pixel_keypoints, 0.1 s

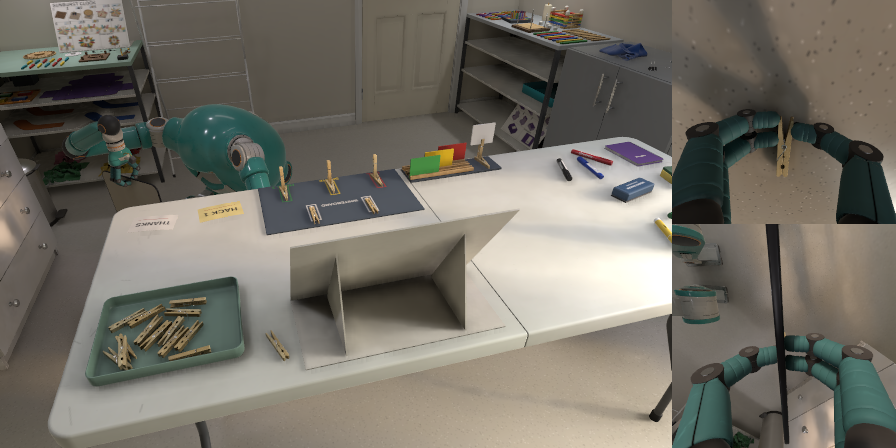R -785 -153 1694, 3 82 57, -46 52 -72, 1, tips 0 -11 129, 12 7 130, -12 7 131. L -384 485 1878, 3 83 56, 82 -34 46, 11, tips 0 15 129, 12 -12 130, -12 -12 130. Base. Camera 1451, -3 -82 -57

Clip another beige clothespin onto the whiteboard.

R284396500295438498293439502t500516490i500485490m500482486 L404640500411668498406671502t500495498i500505498m500505498
